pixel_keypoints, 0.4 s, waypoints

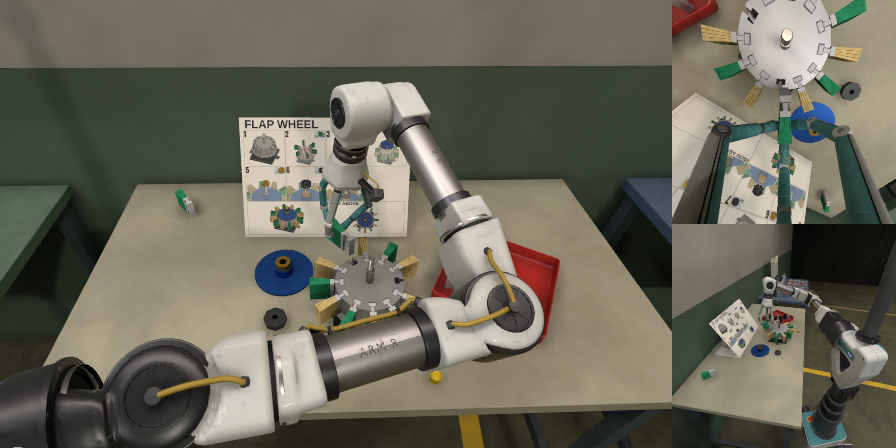R -2 7 844, -13 64 76, -98 3 -19, 18, tips 0 -14 199, 13 8 200, -14 8 200. Base. Camera 752, 1 -72 -69

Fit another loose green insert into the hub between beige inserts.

R511453511510511509499510514t500510497i486490494m511494496 B500500500
